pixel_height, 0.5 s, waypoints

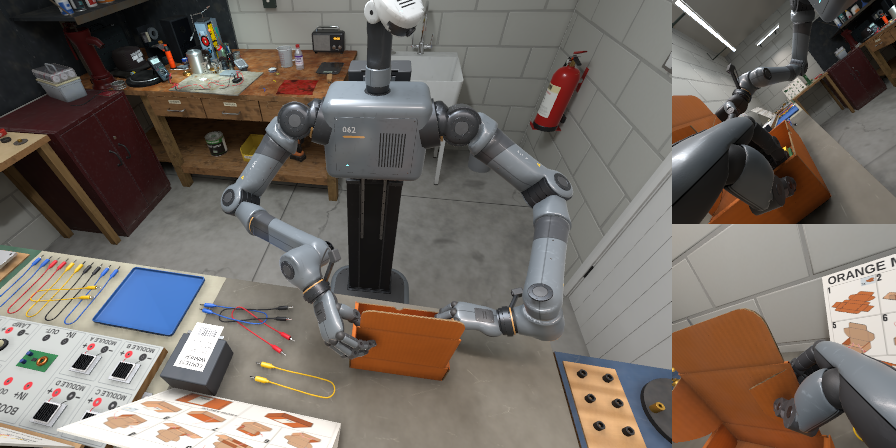R 41 664 321, 81 57 -14, -16 0 -99, 1, tips 17 41 120, 25 59 123, 6 60 123, -14 60 121. L 240 769 403, -49 87 10, 85 50 -17, 4, tips 17 -37 122, 24 -58 125, 6 -57 125, -14 -59 120. Base. Camera 831, -3 70 71, 100 4 0

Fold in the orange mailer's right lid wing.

R367339165501497501508t500495500i500505500m500503500r500505500 L441325056501500501496t503472487i498524488m500513494r500502500 B500500500
